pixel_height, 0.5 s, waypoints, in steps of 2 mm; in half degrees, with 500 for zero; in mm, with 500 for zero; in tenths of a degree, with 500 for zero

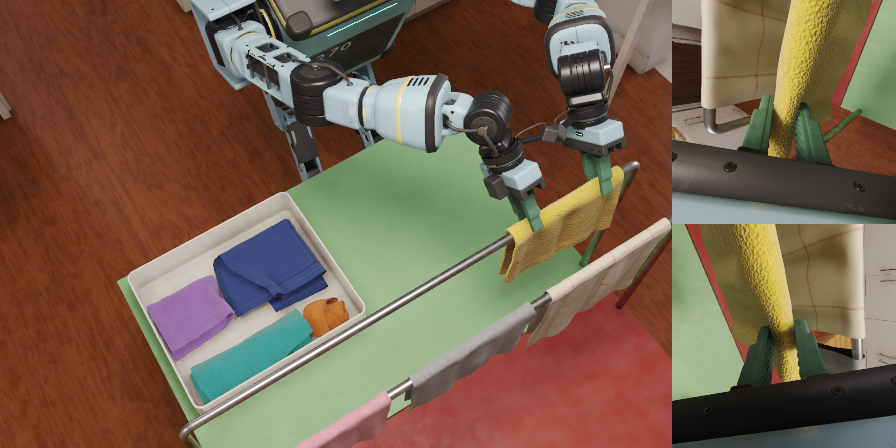R 286 1168 647, 40 76 -51, 39 -64 -66, 21. L 418 1174 721, 24 76 -60, -39 64 66, 21. Base. Camera 2372, -4 87 49, 100 4 0

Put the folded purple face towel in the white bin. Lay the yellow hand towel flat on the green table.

R528216606501501500498 L598180603500501500498 B500500500
